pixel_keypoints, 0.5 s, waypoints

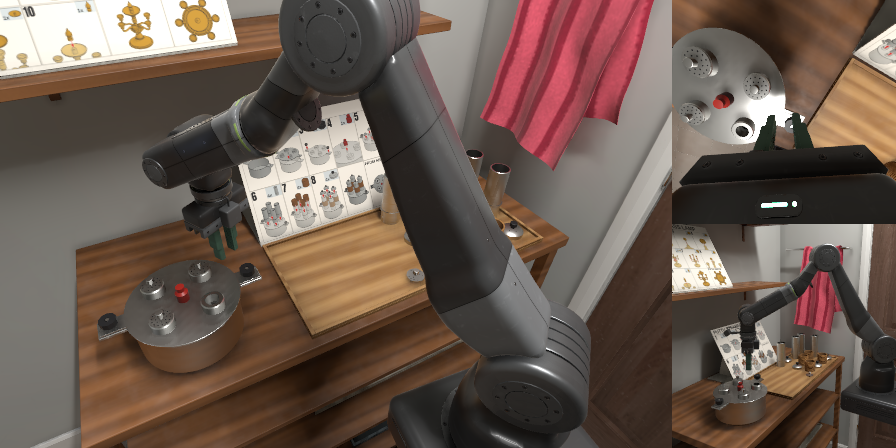R -212 46 797, 1 78 63, 54 -53 65, 23. Base. Camera 703, -1 -78 -63

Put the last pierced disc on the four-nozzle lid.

R484461557479544550492523553 B500500500
